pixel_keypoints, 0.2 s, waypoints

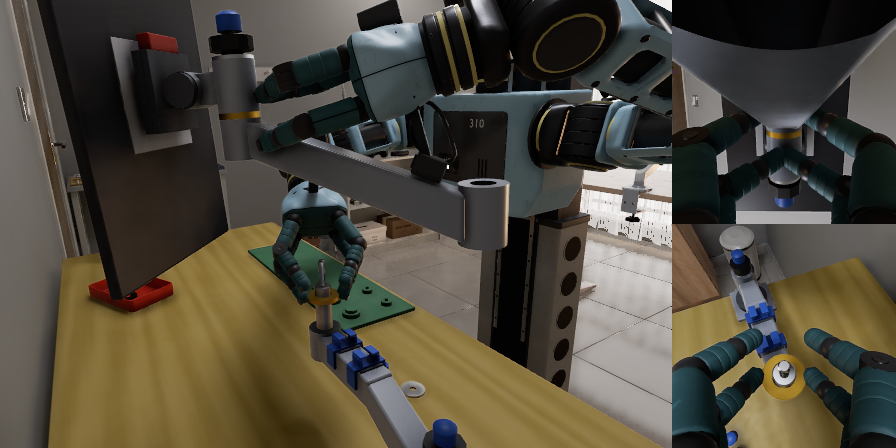R -15 71 523, 14 85 -51, -99 8 -14, 31, tips 19 -24 131, 19 23 131, -19 24 131, -19 -25 131. L -53 -91 376, -92 25 30, -24 26 -94, 25, tips 20 20 129, 19 -21 131, -19 -5 124, -19 5 124. Base. Camera 1180, -4 -96 -27

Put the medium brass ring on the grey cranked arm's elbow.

R477484510511607511465613510t500500500i500500500m500487496r500513496 L577259502431330520445328483t499472486i500543472m500522485r500476483 B500500500
